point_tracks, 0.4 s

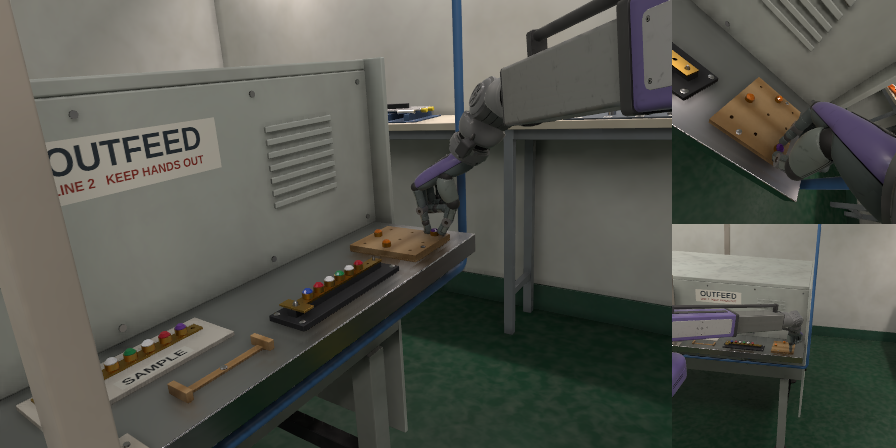R 174 6 891, 12 96 25, -77 -7 63, 0, tips 15 37 121, 15 65 123, 7 35 84, -8 31 75, -18 31 68. Base. Camera 294, -9 -96 -28
0: (430.2, 158.0, 0.861)
1: (440.6, 226.9, 0.885)
2: (430.2, 226.1, 0.897)
3: (0.015, 0.037, 0.121)
4: (0.015, 0.065, 0.123)
5: (0.007, 0.035, 0.084)
6: (-0.008, 0.031, 0.075)
7: (-0.018, 0.031, 0.068)
base: (0.000, 0.000, 0.000)

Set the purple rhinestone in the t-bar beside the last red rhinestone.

0: (430.2, 155.9, 0.859)
1: (440.7, 225.0, 0.883)
2: (430.3, 224.2, 0.896)
3: (0.015, 0.038, 0.121)
7: (-0.017, 0.032, 0.068)
